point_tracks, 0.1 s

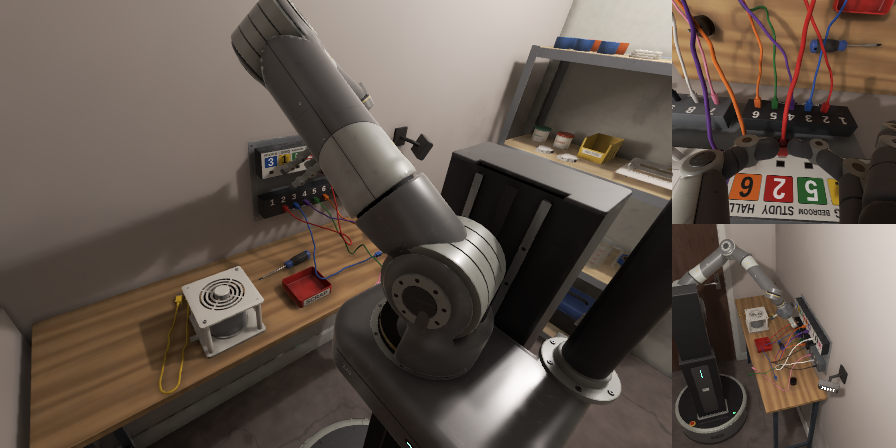R -49 -170 1048, -34 51 79, -79 30 -54, 8, tips 0 -18 157, 30 123 158, 0 14 160, -30 121 160. Base. Camera 1562, 7 -83 -55
0: (332.2, 144.6, 0.954)
1: (323.3, 169.7, 1.056)
2: (316.2, 171.6, 1.040)
3: (0.000, -0.018, 0.157)
4: (0.030, 0.123, 0.158)
5: (0.000, 0.014, 0.160)
6: (-0.030, 0.121, 0.160)
base: (0.000, 0.000, 0.000)

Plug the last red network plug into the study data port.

0: (329.2, 142.0, 0.966)
1: (319.7, 167.7, 1.065)
2: (314.9, 169.1, 1.054)
3: (0.000, -0.010, 0.153)
4: (0.030, 0.126, 0.155)
5: (0.000, 0.000, 0.153)
6: (-0.030, 0.126, 0.155)
